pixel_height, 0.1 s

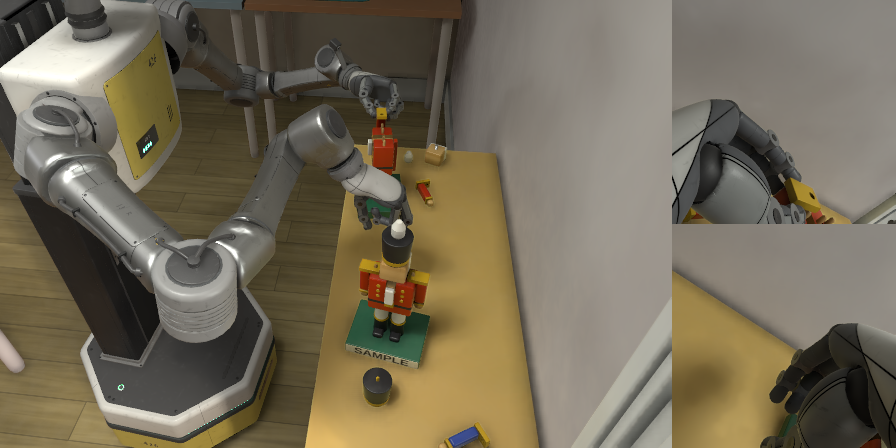R 77 726 745, 0 100 0, 98 0 -20, 29, tips 15 28 134, 26 74 135, 7 73 135, -11 43 71. L 98 692 1073, 1 15 -99, -100 0 -1, 15, tips 16 -34 134, 26 -66 136, 7 -65 136, -12 -46 60. Base. Camera 899, -1 70 72, 100 1 0

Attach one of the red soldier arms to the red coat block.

R379223173500500500501t500499500i500500500m500500500r500500500 L381112206500499500485t500471488i497516494m499514493r500500501 B500500500
